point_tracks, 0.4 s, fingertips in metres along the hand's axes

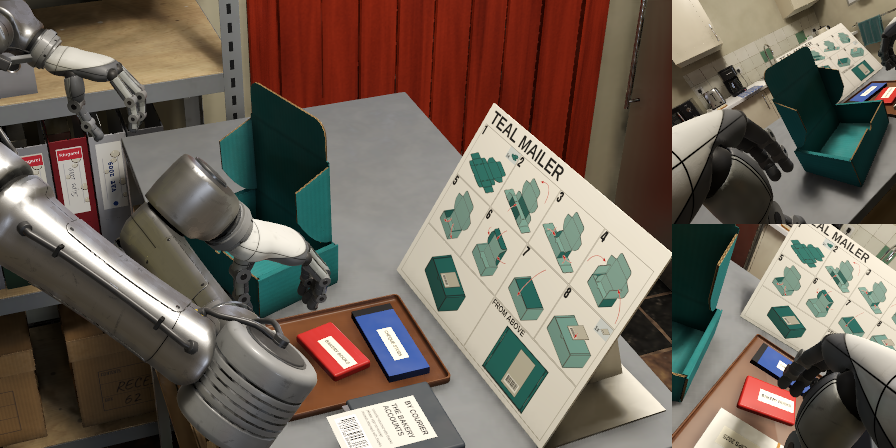R -80 97 1452, -2 79 61, 94 -19 29, 67, tips 12 9 134, 25 92 135, 6 92 135, -11 93 131. L -351 -154 1733, 29 88 37, -96 26 14, 45, tips 14 -20 134, 25 -81 135, 6 -81 135, -12 -81 131. Base. Camera 1864, 0 -83 -55
0: (273.8, 224.3, 1.379)
1: (243.4, 302.8, 1.440)
2: (305.5, 289.2, 1.464)
3 thumb: (0.012, 0.009, 0.134)
4 index: (0.025, 0.092, 0.135)
5 middle: (0.006, 0.092, 0.135)
6 ring: (-0.011, 0.093, 0.131)
10: (85.0, 55.3, 1.689)
11: (94.8, 131.8, 1.738)
12: (132.6, 120.7, 1.729)
13 thumb: (0.014, -0.020, 0.134)
14 index: (0.025, -0.081, 0.135)
15 middle: (0.006, -0.081, 0.135)
16 ring: (-0.012, -0.081, 0.131)
base: (0.000, 0.000, 0.000)

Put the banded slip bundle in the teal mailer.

0: (266.7, 224.1, 1.385)
1: (238.6, 306.1, 1.439)
2: (301.2, 292.5, 1.463)
10: (79.5, 52.3, 1.696)
11: (92.2, 129.1, 1.741)
12: (129.7, 115.6, 1.735)
13 thumb: (0.014, -0.021, 0.135)
14 index: (0.025, -0.080, 0.136)
16 ring: (-0.012, -0.082, 0.131)
